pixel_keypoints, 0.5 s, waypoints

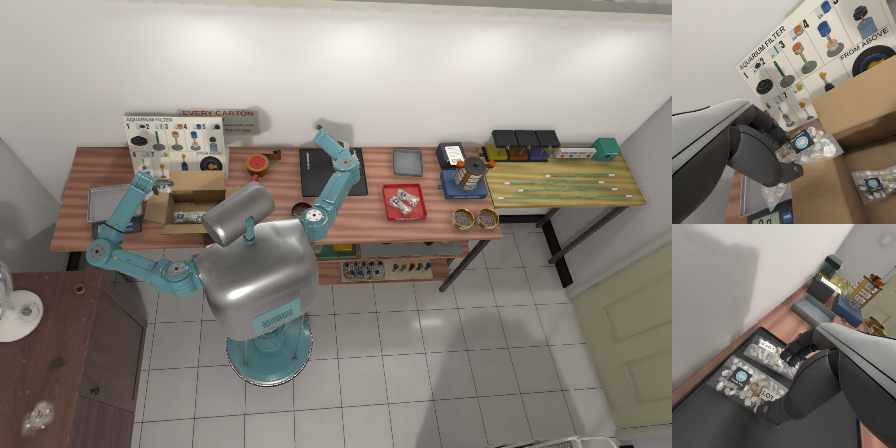R 17 -346 2107, -13 29 95, 98 -8 15, 69, tips 15 5 125, 21 89 125, 4 89 125. L -737 -145 1739, -10 48 87, 42 81 -40, 18, tips 15 -26 125, 21 -59 126, 4 -59 125. Base. Camera 1734, 10 -49 -87

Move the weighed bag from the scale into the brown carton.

R506377500493395499512394501t500499500i500500500m500500500 L361435514367463514366456512t501491498i500505498m500503499 B500500500
